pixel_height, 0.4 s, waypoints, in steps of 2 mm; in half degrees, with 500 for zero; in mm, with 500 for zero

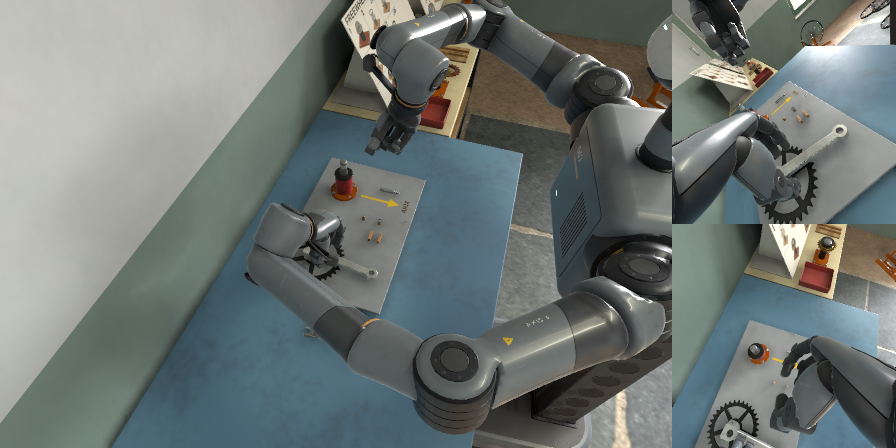R 58 634 676, -53 78 -35, 39 58 71, 13, tips 17 24 108, 26 64 109, 6 44 75, -13 40 67. L -41 760 522, -1 100 1, -45 0 -89, 43, tips 17 -17 123, 26 -77 124, 6 -77 124, -13 -40 67. Camera 1682, -2 79 61, 100 3 0

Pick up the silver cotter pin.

R380164501506545469489t501507498i499495498m500500498r500500498 L326250461500500500501t500500500i500500500m500500500r500500500
